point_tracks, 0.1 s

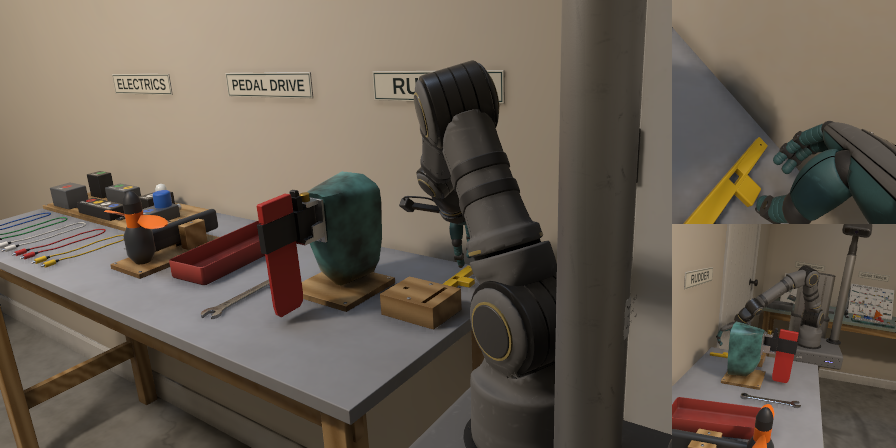R 246 63 1230, 9 95 31, 62 -30 73, 34, tips 13 17 104, 20 63 105, 6 63 105. Base. Camera 522, -9 -95 -31
0: (464.2, 195.0, 1.192)
1: (459.2, 261.1, 1.210)
2: (472.7, 251.6, 1.249)
3: (0.013, 0.017, 0.104)
4: (0.020, 0.063, 0.105)
5: (0.006, 0.063, 0.105)
base: (0.000, 0.000, 0.000)

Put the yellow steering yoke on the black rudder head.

0: (465.1, 211.9, 1.202)
1: (460.2, 276.9, 1.221)
2: (472.8, 267.4, 1.258)
3: (0.013, 0.019, 0.104)
4: (0.020, 0.061, 0.105)
5: (0.006, 0.060, 0.105)
